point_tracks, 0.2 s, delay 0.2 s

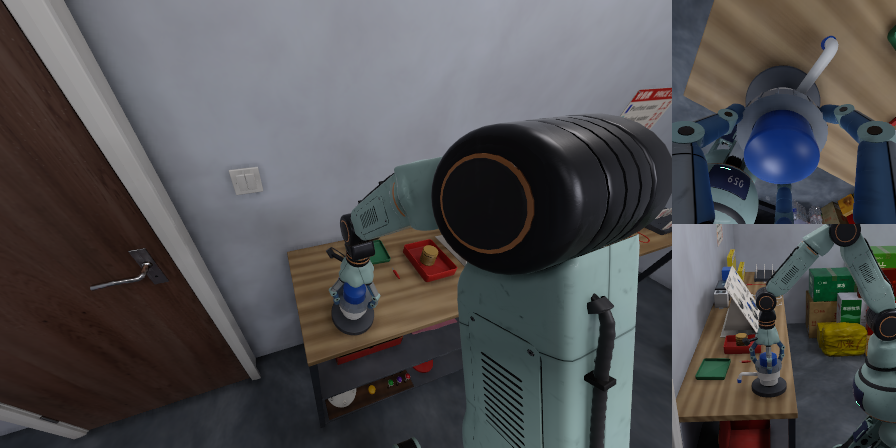R 55 206 656, 0 79 62, 93 -23 29, 90, tips 0 -55 146, 45 25 146, -45 26 146. Base. Camera 677, 0 -79 -62
0: (356.0, 265.8, 0.582)
1: (336.4, 299.3, 0.640)
2: (370.3, 287.4, 0.671)
3: (0.000, -0.055, 0.146)
4: (0.045, 0.025, 0.146)
5: (-0.045, 0.026, 0.146)
base: (0.000, 0.000, 0.000)

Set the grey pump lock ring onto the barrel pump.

0: (356.3, 266.4, 0.583)
1: (338.7, 289.2, 0.669)
2: (369.8, 298.8, 0.643)
3: (0.000, -0.024, 0.141)
4: (0.005, 0.003, 0.133)
5: (-0.007, 0.005, 0.134)
